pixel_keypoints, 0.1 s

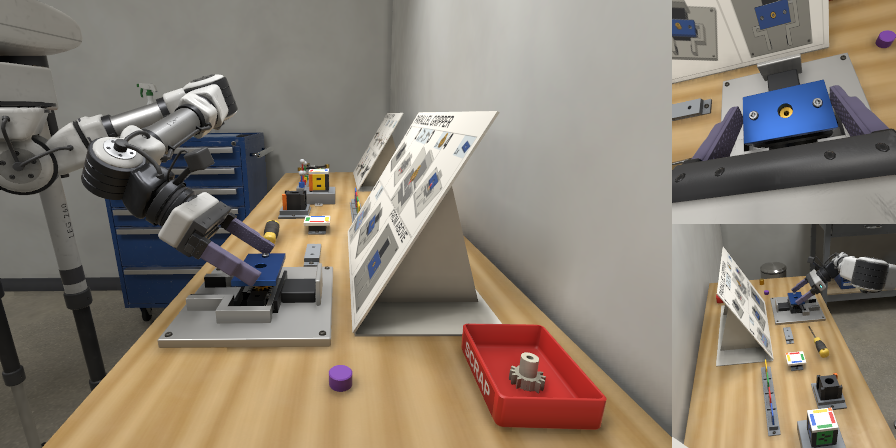R -110 50 536, 82 55 15, -1 27 -96, 99. Base. Camera 1065, -1 -96 -28

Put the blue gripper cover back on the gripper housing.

R348482501429533493414575511 B500500500
